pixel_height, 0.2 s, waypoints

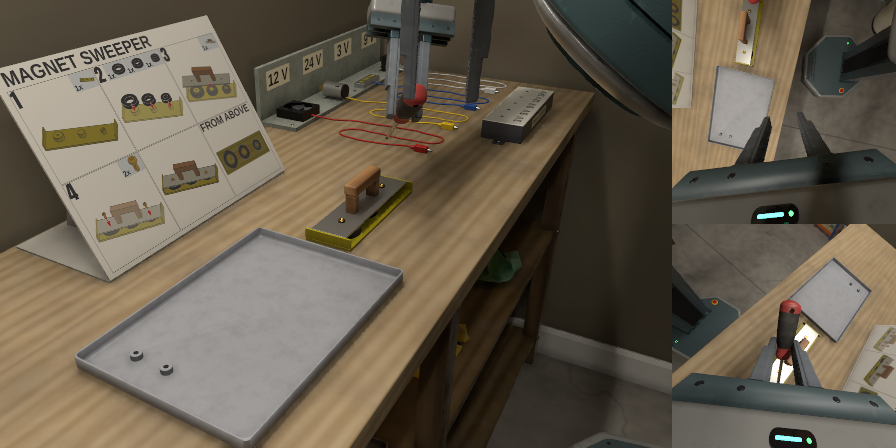R 102 307 923, -8 81 -58, -99 -14 -5, 28. L 101 176 607, 1 99 10, 99 0 -14, 48. Camera 473, 0 48 88, 100 0 0

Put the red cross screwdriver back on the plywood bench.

R387101153524477510490 L442091296489500501500
